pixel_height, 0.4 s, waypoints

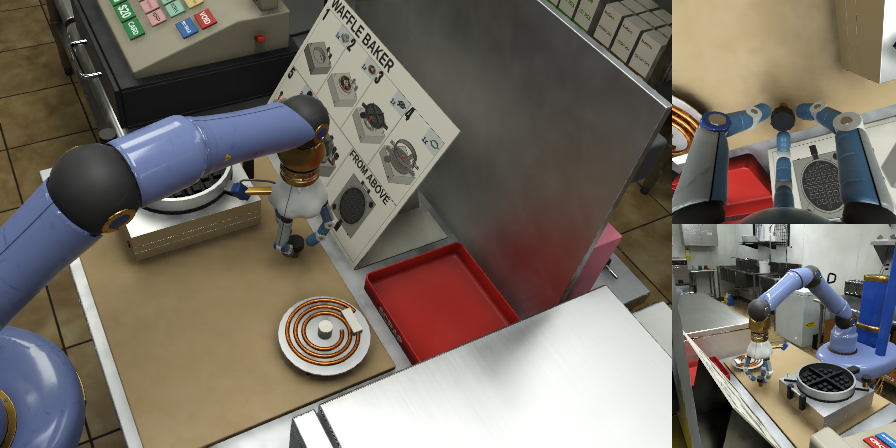R 8 886 754, 0 100 0, 40 0 91, 35, tips 0 -26 146, 22 12 146, -22 12 146. Base. Camera 938, 6 74 67, 100 -8 0

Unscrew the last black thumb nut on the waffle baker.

R271200120530541487527t500488500i512507500m488507500 B500500500
